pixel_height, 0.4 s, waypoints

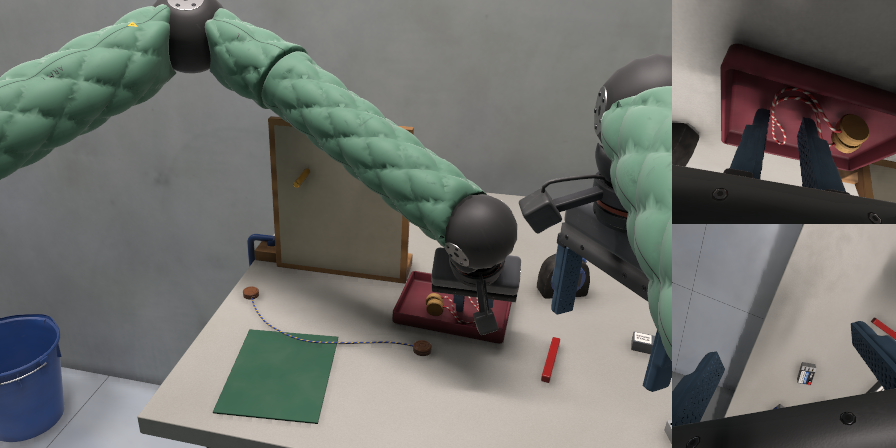R 243 362 484, 0 100 0, -37 0 93, 110. L 195 539 795, 14 85 52, -97 0 25, 26. Camera 565, 0 45 89, 100 1 0

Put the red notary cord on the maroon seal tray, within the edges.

R606334203500500500500 L472298041500500500509
